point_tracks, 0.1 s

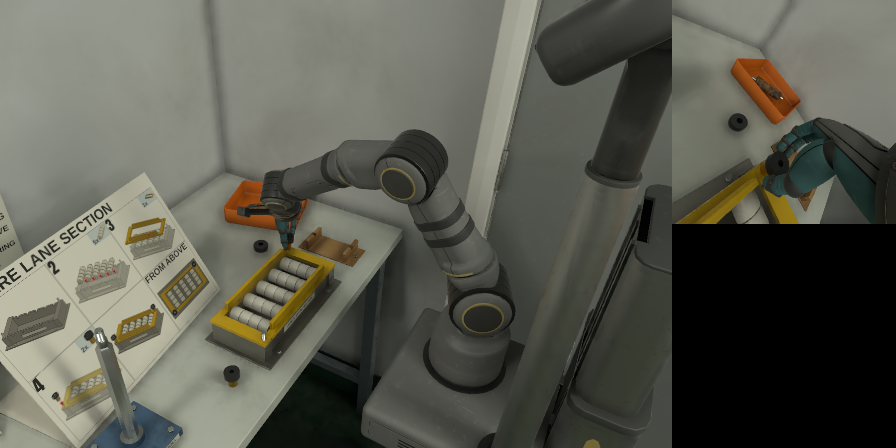R -110 29 1214, -2 82 57, 13 -57 81, 35, tips 12 16 105, 20 63 105, 5 63 106. Base. Camera 1582, 3 -81 -58
0: (284.3, 190.3, 1.145)
1: (283.4, 243.2, 1.191)
2: (288.4, 228.9, 1.236)
3: (0.012, 0.016, 0.105)
4: (0.020, 0.063, 0.105)
5: (0.005, 0.063, 0.106)
base: (0.000, 0.000, 0.000)

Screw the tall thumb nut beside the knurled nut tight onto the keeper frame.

0: (284.2, 190.4, 1.143)
1: (290.1, 243.0, 1.191)
2: (282.0, 229.3, 1.233)
